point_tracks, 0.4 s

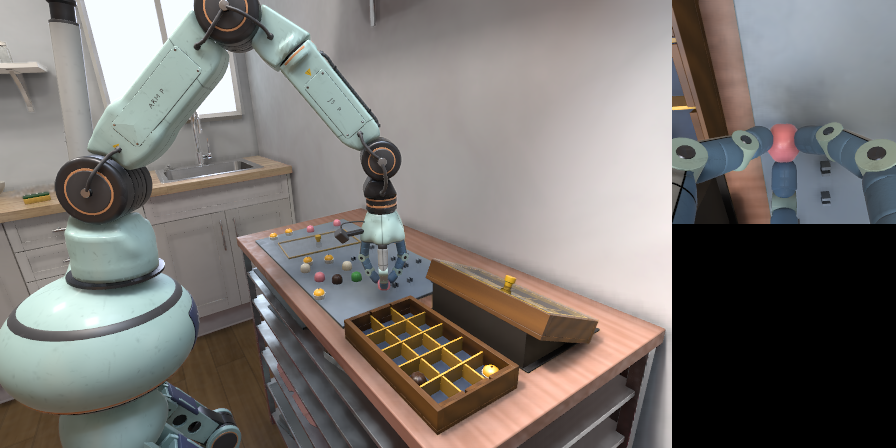R 100 114 773, 7 94 32, 12 -33 94, 17, tips 0 -17 146, 15 8 146, -14 8 146. Base. Camera 425, -8 -94 -32
0: (381.1, 223.2, 0.735)
1: (383.0, 281.7, 0.756)
2: (382.9, 273.4, 0.791)
3: (0.000, -0.017, 0.146)
4: (0.015, 0.008, 0.146)
5: (-0.014, 0.008, 0.146)
base: (0.000, 0.000, 0.000)

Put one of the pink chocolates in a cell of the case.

0: (399.3, 227.8, 0.657)
1: (399.5, 290.7, 0.685)
2: (400.6, 284.9, 0.706)
3: (0.000, -0.013, 0.144)
4: (0.008, 0.005, 0.143)
5: (-0.006, 0.004, 0.143)
